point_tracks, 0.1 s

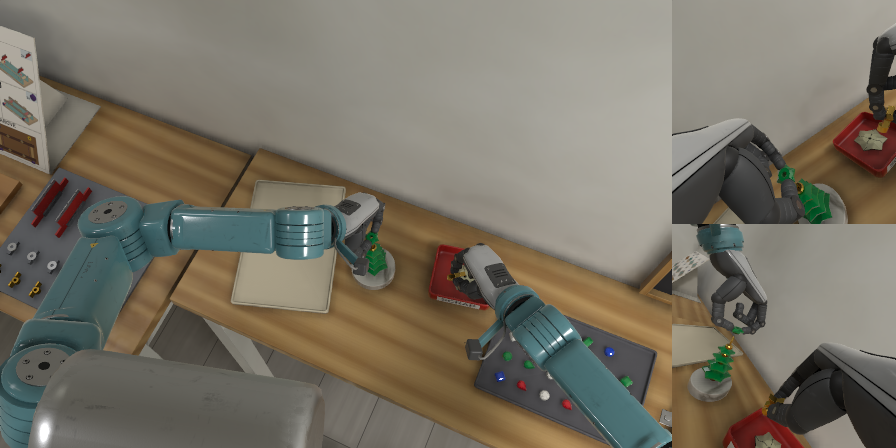R 198 83 1082, -25 16 95, -19 -98 11, 0, tips 15 38 124, 16 55 125, 6 45 62. L 59 26 1113, 26 49 83, -43 83 -36, 7, tips 18 -31 106, 18 -61 108, 7 -44 66. Base. Camera 2038, -7 -44 -89
0: (491.9, 266.8, 0.967)
1: (458.0, 280.0, 1.081)
2: (455.4, 267.9, 1.083)
3: (0.015, 0.038, 0.124)
4: (0.016, 0.055, 0.125)
5: (0.006, 0.045, 0.062)
10: (353.2, 200.8, 1.013)
11: (367.1, 245.1, 1.108)
12: (373.8, 231.5, 1.118)
13: (0.018, -0.031, 0.106)
14: (0.018, -0.061, 0.108)
15: (0.007, -0.044, 0.066)
base: (0.000, 0.000, 0.000)

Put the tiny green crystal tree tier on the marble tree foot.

0: (491.8, 266.8, 0.967)
1: (457.9, 280.2, 1.081)
2: (455.2, 267.7, 1.083)
3: (0.017, 0.046, 0.121)
4: (0.018, 0.046, 0.122)
10: (353.8, 201.4, 1.014)
11: (367.9, 245.1, 1.109)
12: (374.1, 232.7, 1.117)
13: (0.017, -0.032, 0.105)
14: (0.018, -0.059, 0.107)
15: (0.007, -0.044, 0.067)
